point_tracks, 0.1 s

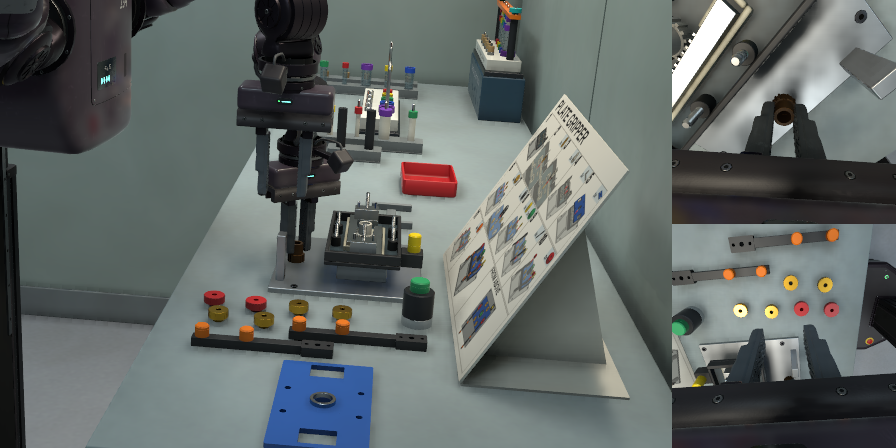R -65 -48 1219, -6 95 32, -100 -8 3, 36. L -57 27 1459, -7 95 32, -82 13 -55, 17. Base. Camera 525, 6 -95 -32
0: (286.4, 85.2, 1.181)
1: (304.6, 185.2, 1.218)
2: (258.5, 181.6, 1.220)
10: (300.0, 161.6, 1.421)
11: (284.5, 243.4, 1.449)
12: (306.2, 239.9, 1.469)
base: (0.000, 0.000, 0.000)

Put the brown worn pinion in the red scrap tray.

10: (300.0, 160.5, 1.420)
11: (289.5, 241.6, 1.453)
12: (301.3, 239.6, 1.464)
